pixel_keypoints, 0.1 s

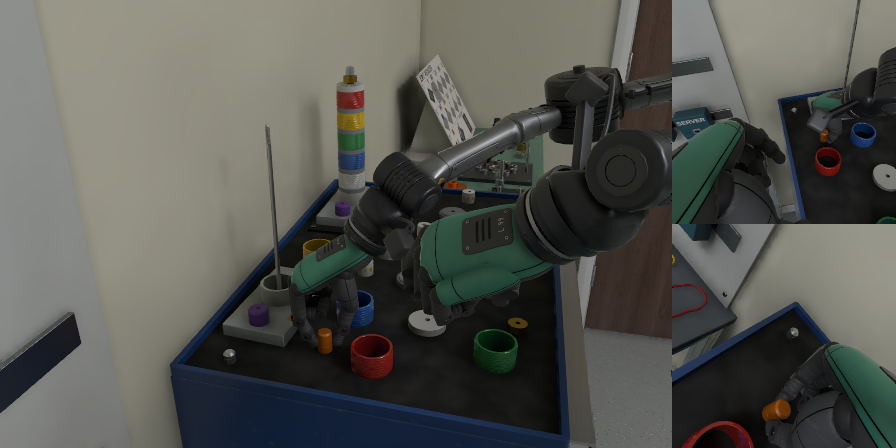R -16 143 756, 3 91 41, -100 4 -1, 4, tips 15 32 124, 16 59 125, 6 44 73, -10 40 65, -22 39 58. L 113 64 553, 10 59 80, 99 4 -15, 40, tips 15 -9 125, 15 -85 125, 6 -43 74, -10 -40 66, -21 -39 60. Base. Camera 461, -3 -91 -41

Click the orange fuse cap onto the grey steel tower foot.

R483514495495642495479642496t503525490i505476489m500500497r500500497l501500498 L630485500651603500589598499t501500499i500500500m500500500r500500499l500500500
